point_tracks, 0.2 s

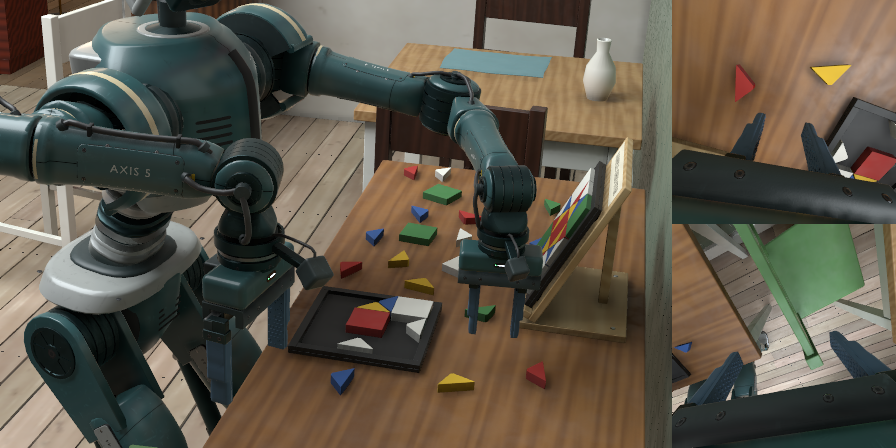R -89 144 1127, -2 91 41, -42 37 -83, 110. L 222 143 1523, -3 91 42, -99 -8 12, 47. Base. Camera 818, 2 -91 -41
0: (248.7, 257.9, 1.078)
1: (278.6, 333.5, 1.181)
2: (218.3, 392.6, 1.073)
10: (500.5, 247.8, 1.473)
11: (468.9, 322.4, 1.527)
12: (516.8, 326.7, 1.519)
base: (0.000, 0.000, 0.000)

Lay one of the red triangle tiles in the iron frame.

0: (248.6, 258.1, 1.077)
1: (278.5, 333.5, 1.181)
2: (218.2, 392.7, 1.073)
10: (530.5, 261.0, 1.454)
11: (497.9, 337.0, 1.505)
12: (546.5, 340.3, 1.500)
